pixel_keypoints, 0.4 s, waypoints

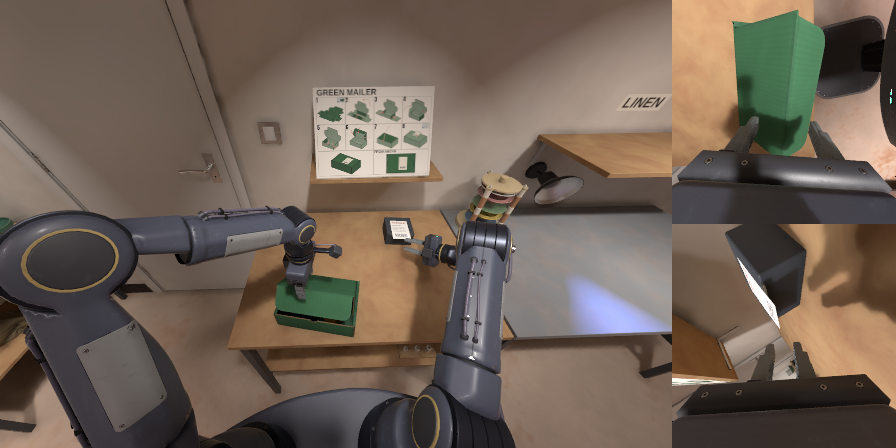R 289 83 900, -72 -17 67, -2 98 22, 26. L -86 165 635, 0 72 69, -16 68 -71, 72. Base. Camera 768, 0 -74 -68

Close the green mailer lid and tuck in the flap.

R598538523570517521568537523 L464546499465607499473565499 B500500500
